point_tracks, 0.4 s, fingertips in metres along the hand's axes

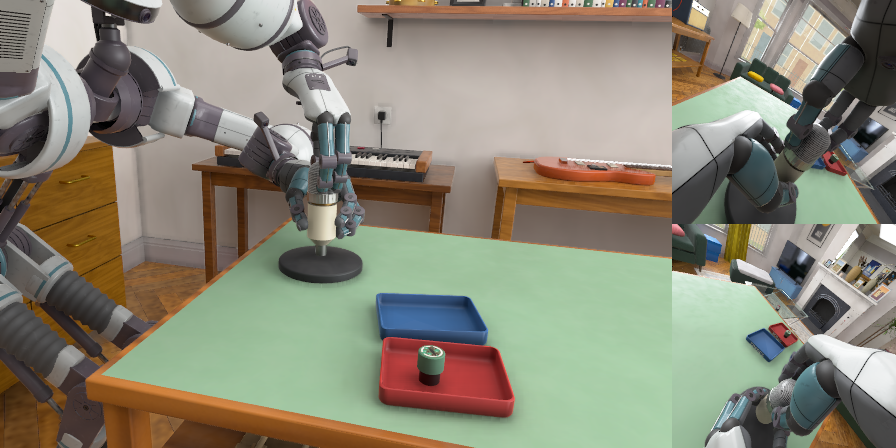R -15 -75 832, -2 96 29, 29 29 -91, 39, tips 20 27 153, 30 86 155, 6 88 155. L -22 -4 856, 0 68 -74, -100 -2 -3, 39, tips 23 -27 153, 31 -86 154, 6 -87 154. Camera 323, 3 -96 -29
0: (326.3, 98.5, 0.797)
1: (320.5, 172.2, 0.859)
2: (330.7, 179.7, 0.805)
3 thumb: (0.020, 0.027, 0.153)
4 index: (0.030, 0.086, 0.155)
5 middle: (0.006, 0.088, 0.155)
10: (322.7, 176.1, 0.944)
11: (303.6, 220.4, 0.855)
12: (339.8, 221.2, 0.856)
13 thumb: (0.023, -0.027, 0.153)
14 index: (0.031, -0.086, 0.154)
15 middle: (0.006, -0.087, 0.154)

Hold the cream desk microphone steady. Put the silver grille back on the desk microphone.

0: (326.7, 99.2, 0.797)
1: (329.0, 174.0, 0.852)
2: (320.0, 179.1, 0.812)
3 thumb: (0.021, 0.035, 0.151)
4 index: (0.030, 0.080, 0.154)
5 middle: (0.006, 0.082, 0.153)
10: (323.6, 179.3, 0.944)
11: (309.2, 224.3, 0.856)
12: (336.1, 225.0, 0.857)
13 thumb: (0.022, -0.064, 0.141)
14 index: (0.030, -0.063, 0.147)
15 middle: (0.006, -0.074, 0.150)
